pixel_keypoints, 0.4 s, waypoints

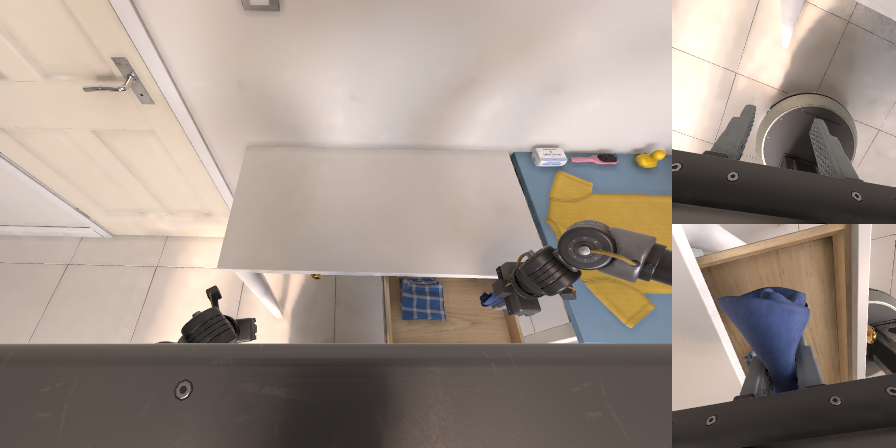R 403 192 738, 0 50 87, -1 87 -50, 21. L -239 264 728, -5 31 95, 99 -10 9, 59. Base. Head 0 60. Camera 1546, 0 -50 -87

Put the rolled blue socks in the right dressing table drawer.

R671617589646626574650644581 L389660500 B500500500
